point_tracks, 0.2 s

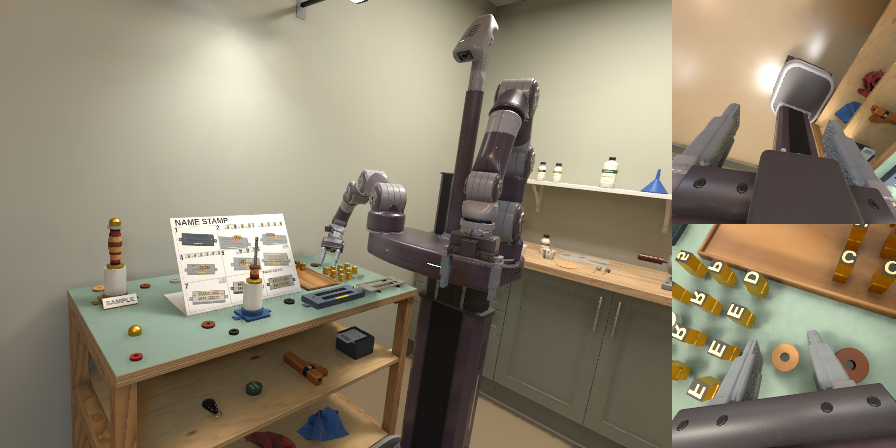R -39 178 1689, -25 85 -47, -95 -14 26, 50. L 292 141 845, -9 98 18, -81 -18 56, 94. Base. Camera 1363, 10 -98 -18
0: (333.1, 239.6, 1.745)
1: (333.7, 264.3, 1.680)
2: (318.7, 261.7, 1.698)
10: (474.5, 234.0, 0.823)
11: (441.4, 279.9, 0.877)
12: (492.9, 293.7, 0.813)
base: (0.000, 0.000, 0.000)

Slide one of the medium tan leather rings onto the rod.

0: (333.2, 241.2, 1.746)
1: (333.8, 266.0, 1.681)
2: (318.8, 263.3, 1.700)
10: (474.6, 234.1, 0.823)
11: (441.5, 280.0, 0.877)
12: (493.0, 293.8, 0.813)
